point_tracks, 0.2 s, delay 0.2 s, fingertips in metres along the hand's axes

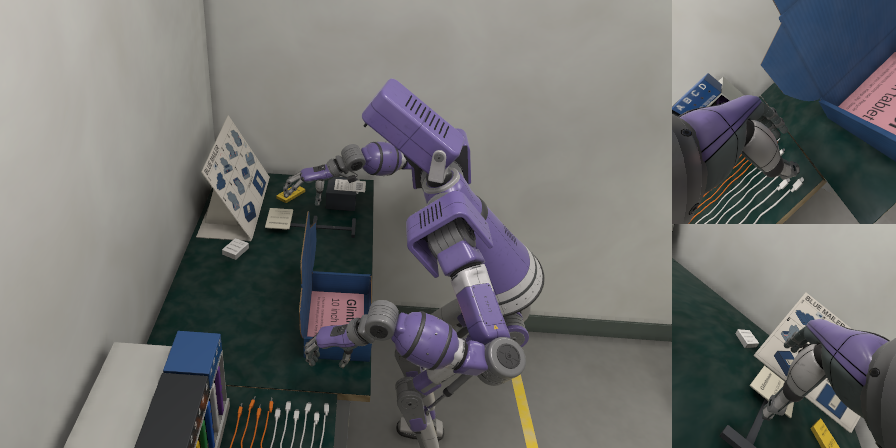R -115 -88 2091, -41 77 48, -90 -26 -35, 96, tips 15 -10 123, 21 103 125, 4 104 125, -12 104 122. L -17 334 1528, -13 80 59, 95 27 -16, 52, tips 15 -13 125, 21 -80 125, 4 -80 125, -12 -81 122. Base. Camera 2065, 4 -81 -58
0: (315.2, 168.2, 2.033)
1: (316.8, 201.8, 2.112)
2: (285.3, 192.4, 2.071)
3 thumb: (0.015, -0.010, 0.123)
4 index: (0.021, 0.103, 0.125)
5 middle: (0.004, 0.104, 0.125)
6 ring: (-0.012, 0.104, 0.122)
10: (334.4, 324.0, 1.457)
11: (342.1, 362.4, 1.522)
12: (314.7, 353.4, 1.534)
13 thumb: (0.015, -0.013, 0.125)
14 index: (0.021, -0.080, 0.125)
15 middle: (0.004, -0.080, 0.125)
16 ring: (-0.012, -0.081, 0.122)
base: (0.000, 0.000, 0.000)

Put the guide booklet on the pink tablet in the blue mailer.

0: (290.1, 176.2, 2.077)
1: (301.9, 208.6, 2.147)
2: (268.8, 203.7, 2.136)
6 ring: (-0.012, 0.103, 0.121)
10: (334.4, 324.0, 1.457)
11: (341.9, 362.3, 1.522)
12: (314.7, 353.4, 1.534)
13 thumb: (0.015, -0.014, 0.125)
